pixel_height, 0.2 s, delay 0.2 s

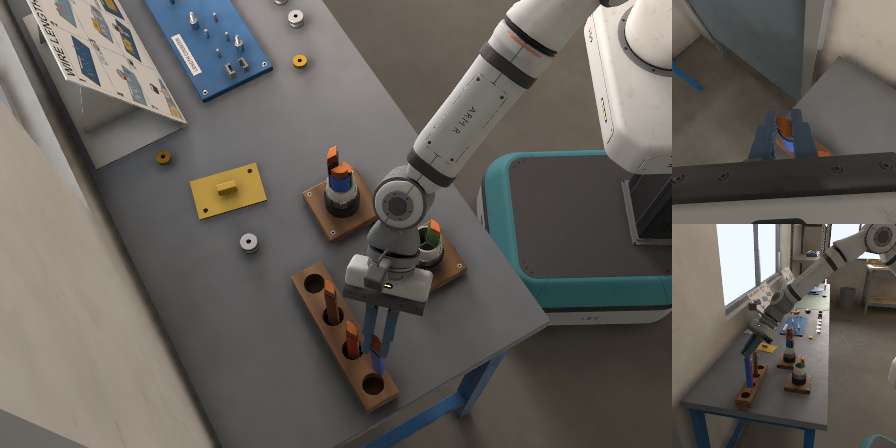R 12 1049 288, -17 72 -68, -96 2 27, 15. Camera 1268, -4 91 41, 100 4 0

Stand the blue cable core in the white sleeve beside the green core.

R380325230501536498485
